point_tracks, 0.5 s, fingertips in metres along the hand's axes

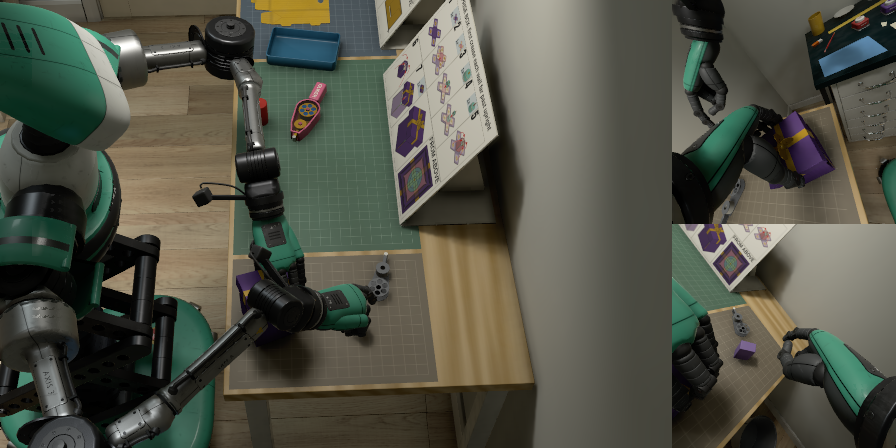R 11 162 1367, 6 53 84, 88 -42 21, 0, tips 33 78 94, 29 110 121, 5 40 64, -10 37 59, -22 37 55. L -117 113 1457, -7 70 71, -37 -68 63, 87, tips 15 4 125, 21 -98 126, 4 -97 125, -12 -96 121, -28 -94 107. Base. Camera 2154, 1 -58 -81
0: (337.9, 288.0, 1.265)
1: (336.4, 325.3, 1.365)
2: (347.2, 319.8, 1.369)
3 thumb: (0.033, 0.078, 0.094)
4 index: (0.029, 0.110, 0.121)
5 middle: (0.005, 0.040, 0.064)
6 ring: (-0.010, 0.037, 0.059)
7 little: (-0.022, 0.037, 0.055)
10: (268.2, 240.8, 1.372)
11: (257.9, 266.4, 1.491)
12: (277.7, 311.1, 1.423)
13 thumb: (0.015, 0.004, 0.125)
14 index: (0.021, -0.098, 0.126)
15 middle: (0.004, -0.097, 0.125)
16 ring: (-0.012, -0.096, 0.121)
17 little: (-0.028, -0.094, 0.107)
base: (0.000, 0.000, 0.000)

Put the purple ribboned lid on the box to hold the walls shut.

0: (338.0, 287.7, 1.266)
1: (336.4, 325.0, 1.365)
2: (347.3, 319.6, 1.369)
3 thumb: (0.032, 0.078, 0.094)
4 index: (0.029, 0.109, 0.121)
7 little: (-0.022, 0.038, 0.055)
10: (265.3, 248.2, 1.367)
11: (257.1, 274.8, 1.482)
12: (274.1, 314.3, 1.425)
13 thumb: (0.015, -0.006, 0.126)
14 index: (0.021, -0.094, 0.127)
15 middle: (0.004, -0.093, 0.125)
16 ring: (-0.013, -0.094, 0.121)
17 little: (-0.027, -0.095, 0.108)
